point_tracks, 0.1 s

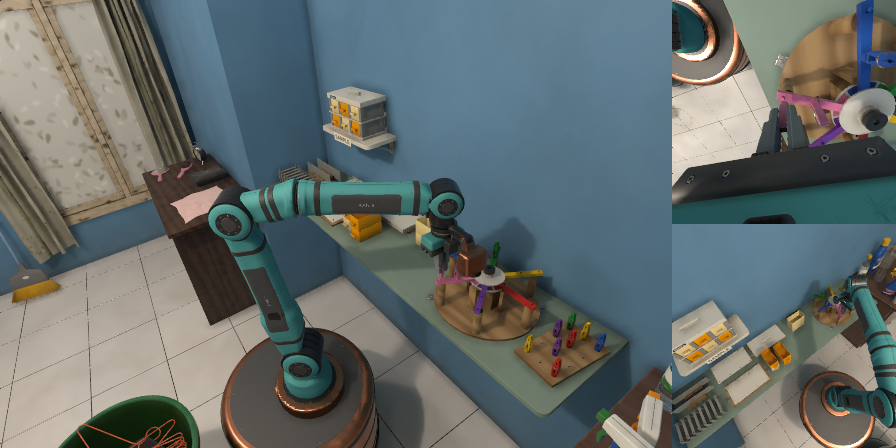R 298 122 1052, 12 83 54, 89 -33 31, 9. Base. Camera 1718, -11 -83 -55
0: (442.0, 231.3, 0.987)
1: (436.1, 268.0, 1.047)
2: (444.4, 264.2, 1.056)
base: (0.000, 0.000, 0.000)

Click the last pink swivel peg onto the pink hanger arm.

0: (441.1, 232.2, 0.993)
1: (436.4, 267.8, 1.055)
2: (442.1, 265.2, 1.062)
